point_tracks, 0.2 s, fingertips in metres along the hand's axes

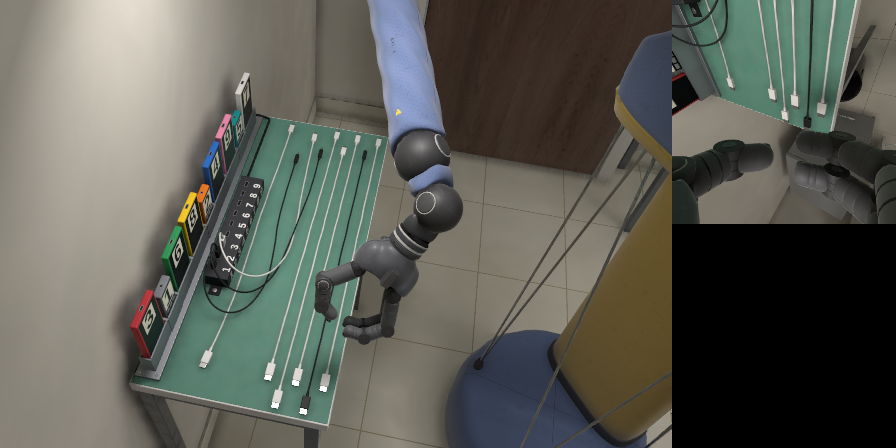R 2 169 1073, -60 74 32, 80 55 22, 18, tips 0 -21 158, 15 20 160, -15 19 160. Base. Camera 1889, 4 -61 -79
0: (380.2, 272.5, 1.035)
1: (327.3, 317.2, 1.069)
2: (345.2, 328.7, 1.077)
3 thumb: (0.000, -0.021, 0.158)
4 index: (0.015, 0.020, 0.160)
5 middle: (-0.015, 0.019, 0.160)
base: (0.000, 0.000, 0.000)

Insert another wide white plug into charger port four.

0: (376.2, 275.4, 1.032)
1: (326.0, 320.3, 1.073)
2: (344.6, 331.1, 1.080)
